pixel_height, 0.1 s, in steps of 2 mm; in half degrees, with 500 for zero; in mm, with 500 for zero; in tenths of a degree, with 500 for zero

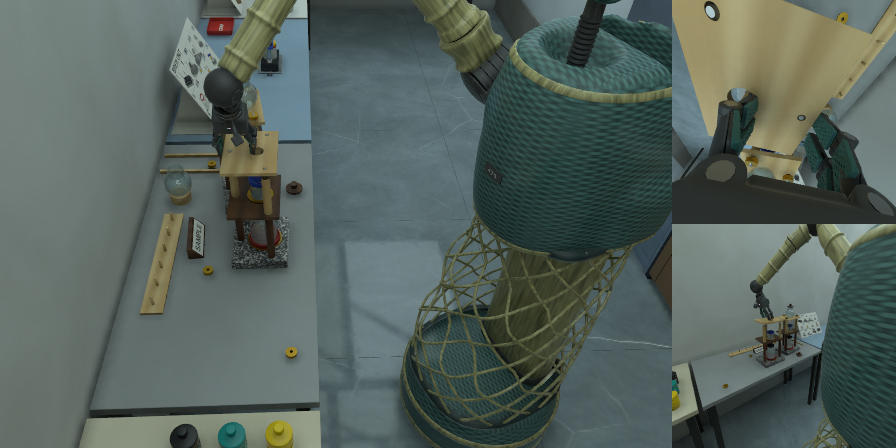R -237 870 1200, -2 93 36, -100 0 -4, 69. Base. Camera 1972, 2 69 72, 100 -2 0

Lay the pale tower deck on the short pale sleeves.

R236145550500500500485 B500500500
